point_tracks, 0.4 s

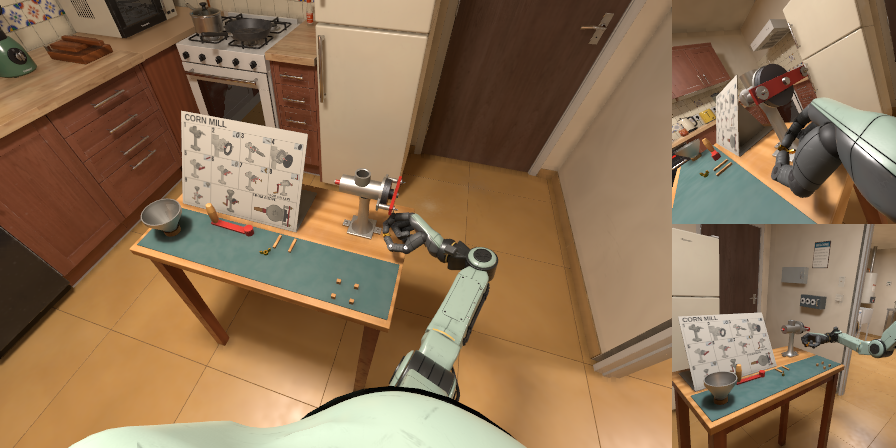R 135 34 872, -92 21 34, -2 -87 49, 1, tips 24 41 128, 25 68 130, 8 54 76, -13 51 67. Base. Head 31 49. Camera 739, 0 -66 -75
0: (424.6, 226.1, 0.831)
1: (382.4, 238.2, 0.867)
2: (381.7, 231.7, 0.877)
3: (0.024, 0.041, 0.128)
4: (0.025, 0.068, 0.130)
5: (0.008, 0.054, 0.076)
6: (-0.013, 0.051, 0.067)
base: (0.000, 0.000, 0.000)
head: (0.549, 0.851)

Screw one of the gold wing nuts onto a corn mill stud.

0: (443.1, 212.0, 0.839)
1: (398.5, 214.2, 0.864)
2: (398.8, 208.6, 0.875)
3: (0.025, 0.051, 0.124)
4: (0.027, 0.058, 0.125)
head: (0.547, 0.852)
